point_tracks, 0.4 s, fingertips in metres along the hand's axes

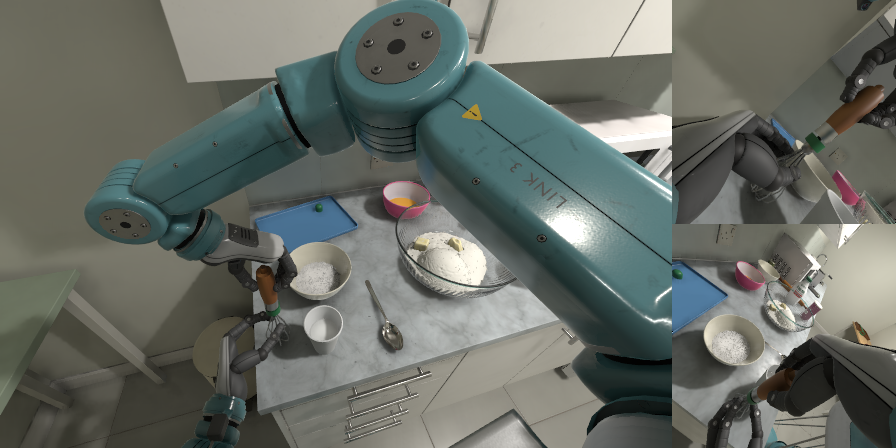R -116 97 439, -2 76 65, 96 -17 23, 21, tips 16 28 124, 22 66 125, 4 63 125. L -124 193 518, 71 -48 51, 70 48 -52, 17, tips 15 -29 124, 21 -59 125, 5 -63 125. Base. Head -22 41. Camera 558, 0 -76 -66
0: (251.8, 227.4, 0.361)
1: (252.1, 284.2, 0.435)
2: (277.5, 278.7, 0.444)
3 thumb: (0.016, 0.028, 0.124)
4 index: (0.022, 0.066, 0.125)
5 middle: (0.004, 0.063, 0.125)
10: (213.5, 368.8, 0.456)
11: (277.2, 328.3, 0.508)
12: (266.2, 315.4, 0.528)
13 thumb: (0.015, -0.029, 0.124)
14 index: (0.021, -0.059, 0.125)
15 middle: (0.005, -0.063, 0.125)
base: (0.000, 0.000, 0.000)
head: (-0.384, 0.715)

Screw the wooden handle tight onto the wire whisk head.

0: (252.0, 227.1, 0.361)
1: (250.4, 284.3, 0.434)
2: (279.4, 278.0, 0.445)
3 thumb: (0.015, 0.025, 0.124)
4 index: (0.022, 0.069, 0.125)
5 middle: (0.004, 0.067, 0.125)
10: (213.8, 368.8, 0.457)
11: (275.1, 325.7, 0.513)
12: (268.5, 318.0, 0.525)
13 thumb: (0.016, -0.054, 0.115)
14 index: (0.020, -0.044, 0.119)
15 middle: (0.005, -0.053, 0.121)
head: (-0.382, 0.715)
